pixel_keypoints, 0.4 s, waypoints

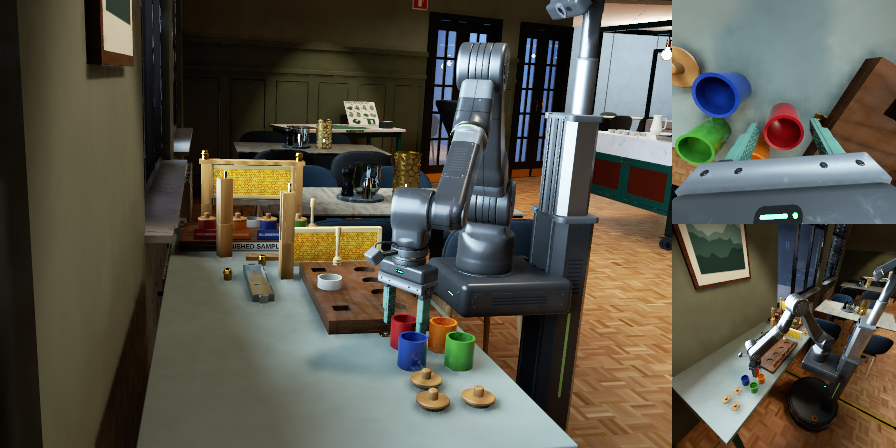R 132 189 1279, -4 97 22, -66 -19 73, 72. Base. Camera 503, 4 -98 -22

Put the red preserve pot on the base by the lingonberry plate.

R571566503579662510555648494 B500500500
